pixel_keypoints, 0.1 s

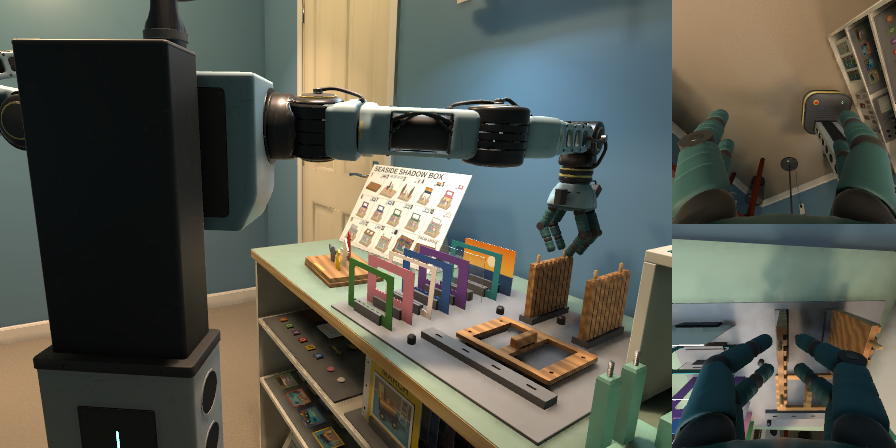R 476 47 892, -2 98 21, 52 19 -83, 23, tips 19 -20 131, 19 20 131, -19 19 131, -19 -20 131. L -662 -173 1064, -2 98 21, 100 3 -7, 112, tips 19 66 131, 19 -66 131, -19 -66 131, -19 66 131. Base. Camera 1203, 2 -98 -21

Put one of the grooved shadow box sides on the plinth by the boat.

R735449501719532499736538504t500500500i500500499m500500500r500500500 L228320500 B500500500
